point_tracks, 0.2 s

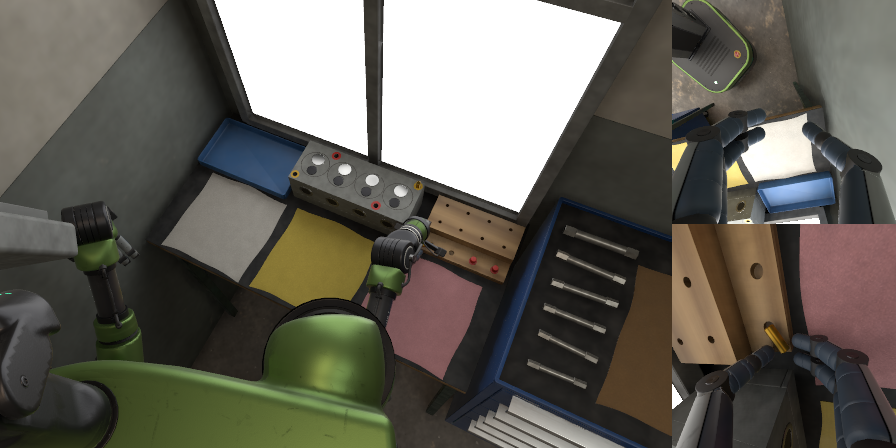R 211 50 1314, 25 21 95, -48 88 -6, 20, tips 0 -19 145, 12 17 146, -12 18 146. L -485 52 1166, 7 44 90, -69 -63 36, 40, tips 0 29 146, 12 -28 147, -12 -28 147. Base. Camera 1247, -7 -44 -90
0: (412.6, 234.0, 1.200)
1: (421.3, 235.9, 1.315)
2: (414.1, 249.6, 1.312)
3: (0.000, -0.019, 0.145)
4: (0.012, 0.017, 0.146)
5: (-0.012, 0.018, 0.146)
10: (94.3, 222.9, 1.058)
11: (113.3, 237.6, 1.176)
12: (127.6, 254.7, 1.155)
13: (0.000, 0.029, 0.146)
14: (0.012, -0.028, 0.147)
15: (-0.012, -0.028, 0.147)
base: (0.000, 0.000, 0.000)

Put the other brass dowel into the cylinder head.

0: (412.9, 234.8, 1.199)
1: (421.2, 235.9, 1.315)
2: (414.0, 249.5, 1.312)
4: (0.012, 0.018, 0.147)
10: (94.4, 222.9, 1.058)
11: (113.3, 237.6, 1.176)
12: (127.6, 254.6, 1.155)
